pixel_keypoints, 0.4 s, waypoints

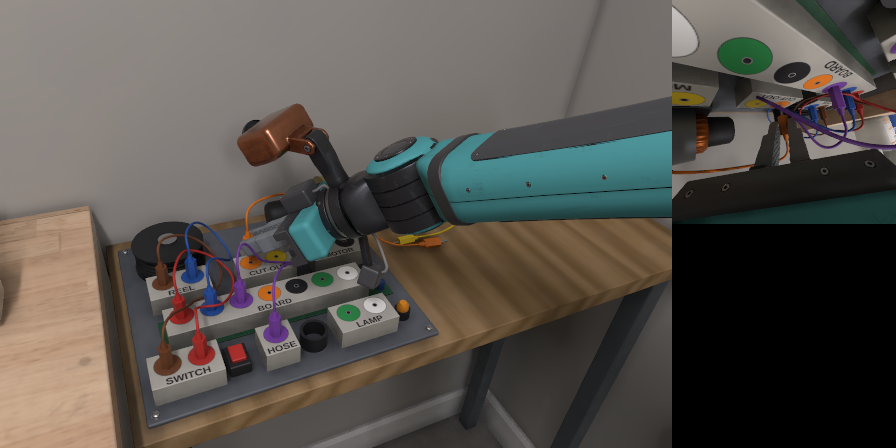R -101 22 657, -82 28 51, -31 53 -79, 13. Camera 461, 5 -82 -57

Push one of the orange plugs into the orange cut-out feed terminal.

R496493509423526501417538516
